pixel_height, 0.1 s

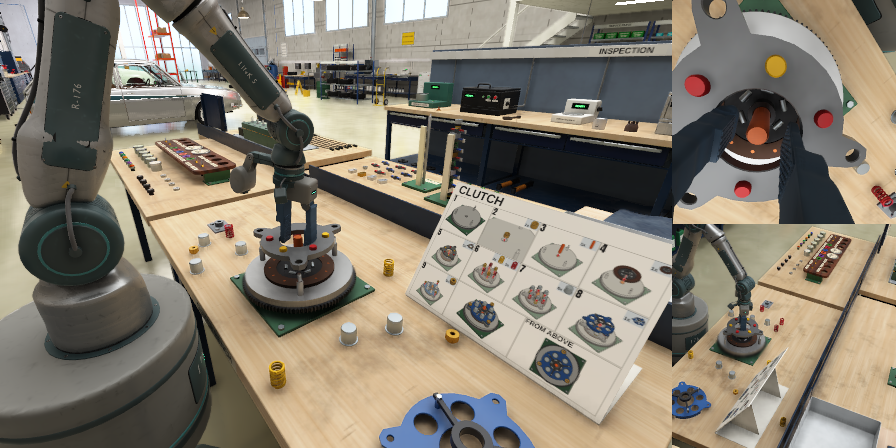R -115 364 720, -9 100 4, -91 -10 40, 48. Base. Camera 494, 0 42 91, 100 1 0

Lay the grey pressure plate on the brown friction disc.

R287237125499500499540 B500500500
